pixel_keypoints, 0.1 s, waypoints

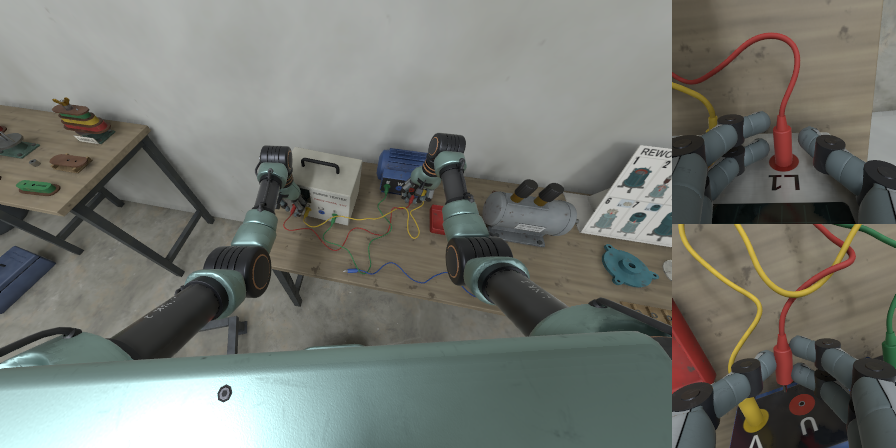R 268 -89 819, -10 48 87, -89 -44 14, 8, tips 0 -13 145, 12 12 147, -12 12 147. L -154 -50 819, 1 52 85, -94 -29 19, 21, tips 0 19 145, 12 -18 146, -12 -19 146. Base. Camera 721, 0 -54 -84

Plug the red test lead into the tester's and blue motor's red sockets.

R592427505577462506573459501t500515493i500487495m500489496 L449444501449475502462481499t500500500i500500500m500500500 B500500500
